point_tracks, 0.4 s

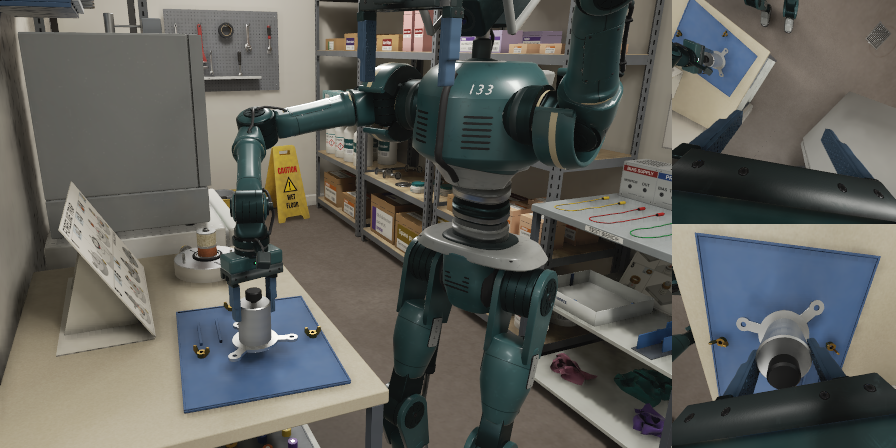R -160 167 1072, -1 96 29, -81 17 -57, 63. L 84 -183 669, 0 95 31, 71 22 -67, 110. Base. Camera 594, 0 -95 -31
0: (250.5, 250.9, 1.037)
1: (271.5, 303.3, 1.096)
2: (233.6, 314.3, 1.049)
10: (408.0, -34.9, 0.632)
11: (448.7, 74.9, 0.625)
12: (364.0, 71.1, 0.713)
base: (0.000, 0.000, 0.000)

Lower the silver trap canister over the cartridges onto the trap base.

0: (234.2, 215.7, 1.131)
1: (252.8, 266.7, 1.184)
2: (220.2, 273.1, 1.148)
10: (408.2, -35.0, 0.633)
11: (448.9, 74.6, 0.626)
12: (364.3, 71.0, 0.713)
